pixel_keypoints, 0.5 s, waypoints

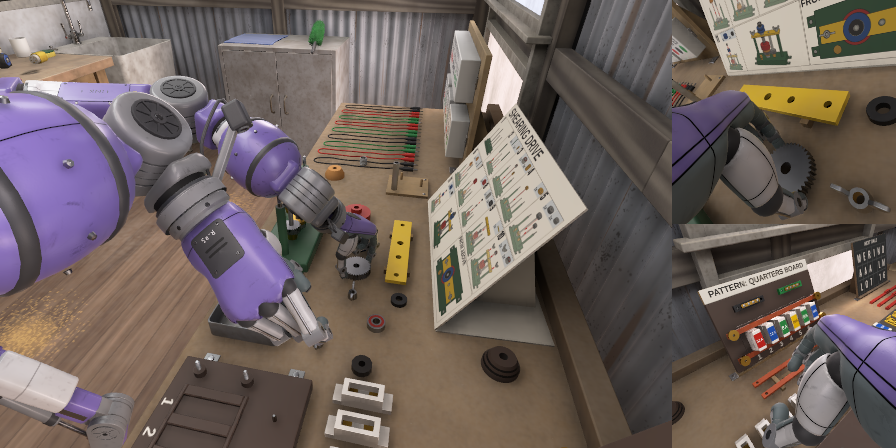R -19 85 383, 53 55 65, 37 53 -76, 25, tips 16 19 106, 16 74 108, 6 44 74, -10 40 66. L 43 82 774, 0 82 57, -77 36 -52, 34, tips 15 -12 124, 14 -79 125, 6 -43 74, -10 -40 66. Base. Camera 529, 0 -82 -58

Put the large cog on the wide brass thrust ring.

R396534500472601504489653495t500500500i500499500m500500500r500500500 L522485500513565506527554494t501476497i502522496m500500495r500500495 B500500500
